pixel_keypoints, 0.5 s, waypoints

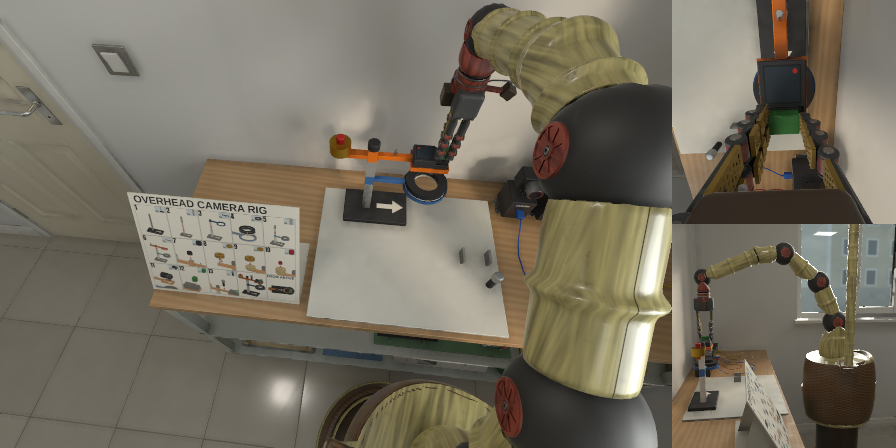R 268 -192 812, 0 52 86, 10 -85 51, 35. Camera 1730, 0 -51 -86

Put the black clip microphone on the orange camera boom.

R623322500608399494605366505
